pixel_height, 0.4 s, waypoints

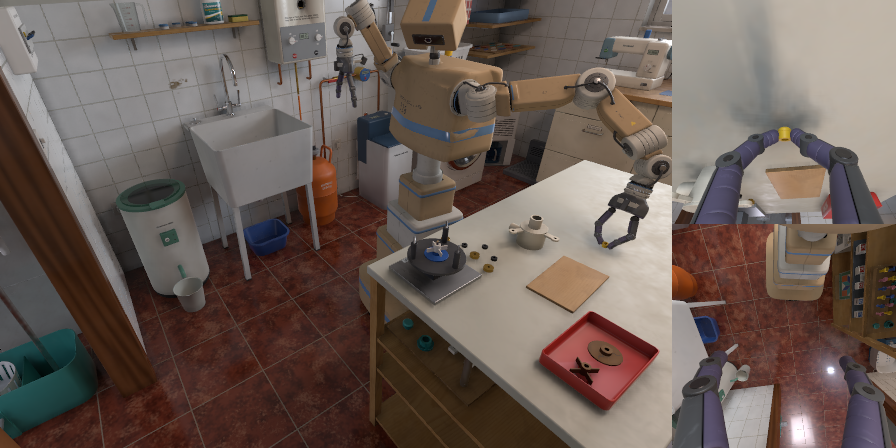R 21 367 1408, 0 100 0, 39 0 -92, 126, tips 0 -74 146, 0 74 147. L 762 676 881, -33 92 -20, 52 0 -85, 10, tips 0 14 146, 0 -12 146. Base. Camera 702, -3 55 84, 100 5 0

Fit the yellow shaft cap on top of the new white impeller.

R345098335500500500500 L605241025516501473490t500492497i500510496 B500500500
